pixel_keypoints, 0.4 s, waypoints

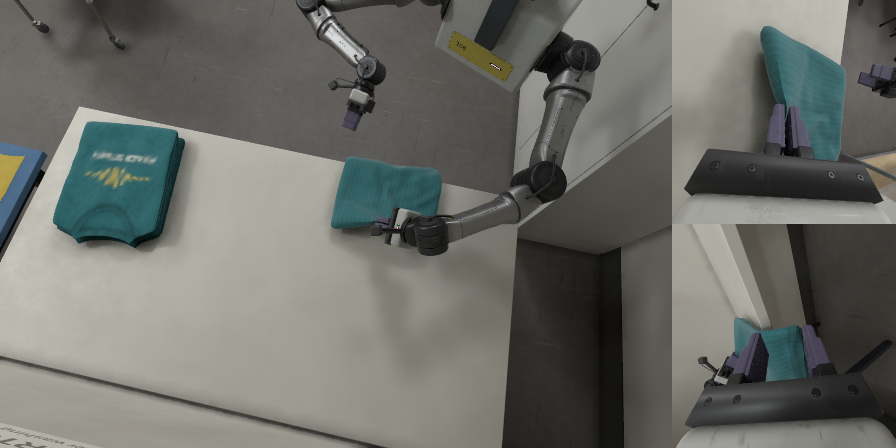R 44 -309 1311, -37 90 22, 17 -17 97, 45. L 126 -2 1113, -55 -17 82, 24 -97 -4, 5. Base. Camera 1138, 3 -34 -94

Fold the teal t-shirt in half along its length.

R528296500 L582500471550480473547497474 B500500500
